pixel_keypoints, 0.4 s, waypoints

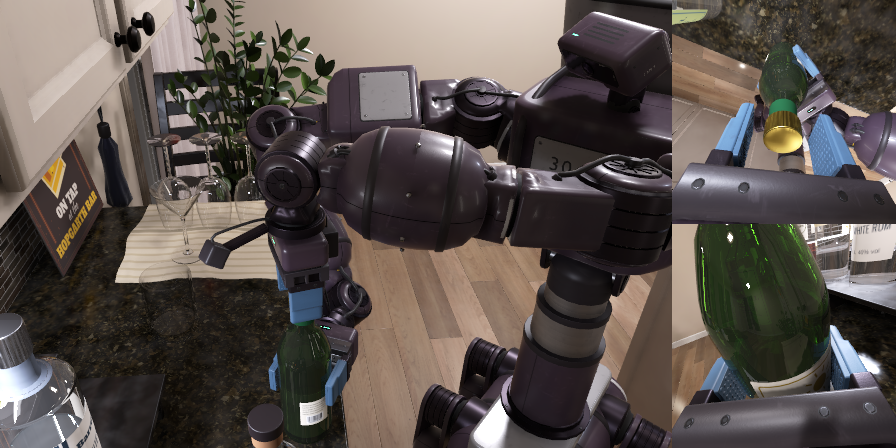R -45 220 772, -34 49 -80, -94 -17 30, 73. L -46 89 699, 0 86 52, -30 -49 82, 57. Camera 710, 0 -85 -52

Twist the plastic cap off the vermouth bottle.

R497650499495744501440721497 L459495511456589509471645510
